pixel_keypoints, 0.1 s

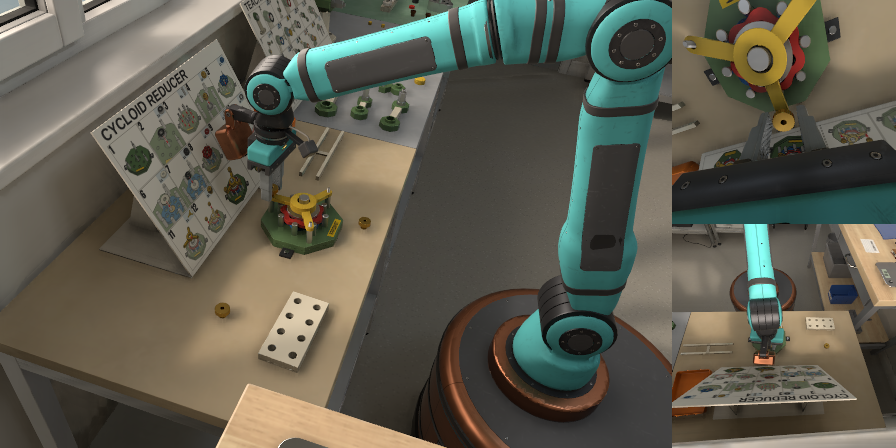R -128 -70 1083, -9 76 65, -39 57 -72, 32. Camera 1465, 10 -76 -64

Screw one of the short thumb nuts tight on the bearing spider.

R436369500433435500437459500
